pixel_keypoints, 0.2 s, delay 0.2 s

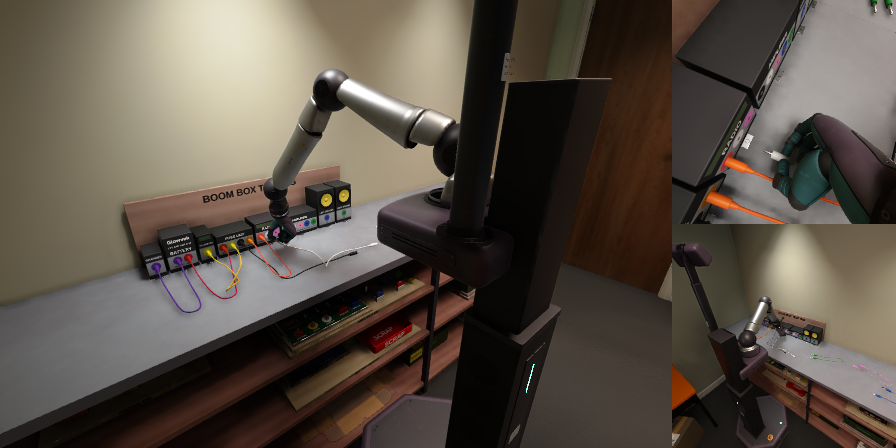R -222 66 1121, -53 78 34, 73 21 64, 0, tips 18 37 106, 19 56 108, 6 45 63, -10 43 56, -22 42 51. Base. Camera 515, -3 -92 -38

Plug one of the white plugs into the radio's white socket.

R453489505435527505440528505t501515491i504482487m500501498r499501498l500501500 B500500500
